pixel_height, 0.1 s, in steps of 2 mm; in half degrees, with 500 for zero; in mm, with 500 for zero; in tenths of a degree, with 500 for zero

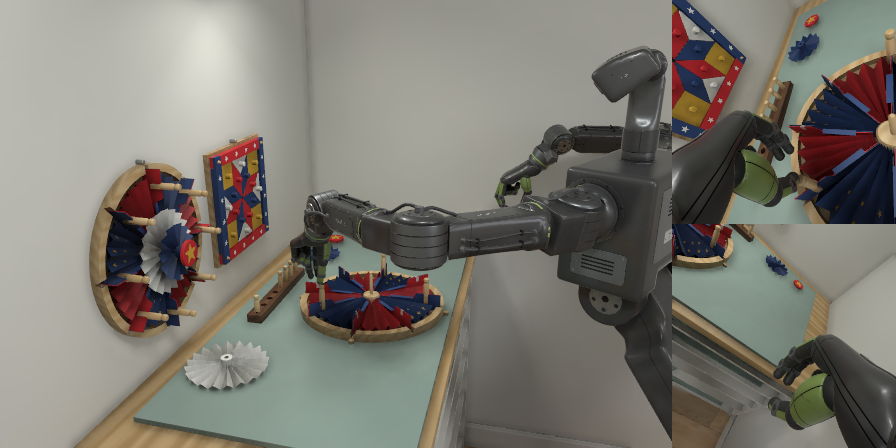R 487 504 1596, -1 100 1, -95 -1 30, 22, tips 15 28 124, 24 66 126, 6 65 125, -10 40 66, -21 39 60. L -60 546 1247, -2 100 0, 38 1 -93, 22, tips 15 -29 123, 24 -67 125, 7 -66 125, -10 -40 66, -21 -40 59. Base. Camera 1511, -1 32 95, 100 3 0

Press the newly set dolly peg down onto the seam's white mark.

R512206503500500500501t500499500i500500500m500500500r500500500l500500500 L316278479500500500503t500503501i500500500m500500500r500499499l500500500 B500500500
